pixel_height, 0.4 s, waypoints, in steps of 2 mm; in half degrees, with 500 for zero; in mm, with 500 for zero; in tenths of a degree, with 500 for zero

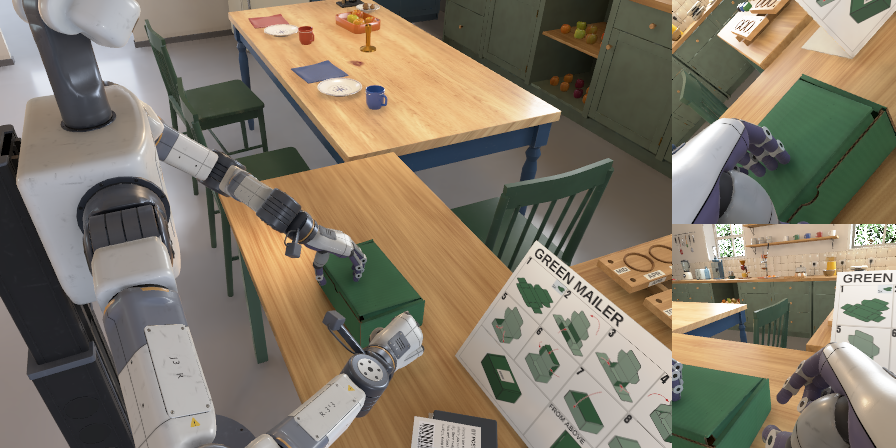R 85 771 700, -10 67 74, 85 -32 41, 12, tips 16 27 124, 16 66 125, 6 44 74, -10 40 66, -21 39 59. L -7 820 893, 8 100 1, -99 8 -13, 59, tips 15 -9 124, 21 -83 125, 4 -85 125, -12 -85 122, -27 -87 109. Base. Camera 1700, -1 60 80, 100 2 0

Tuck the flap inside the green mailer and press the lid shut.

R384339469506505485505t500496501i499504501m500500500r500500501l501500500 L336279438498500512499t500500500i500501500m501501500r500499500 B500500500
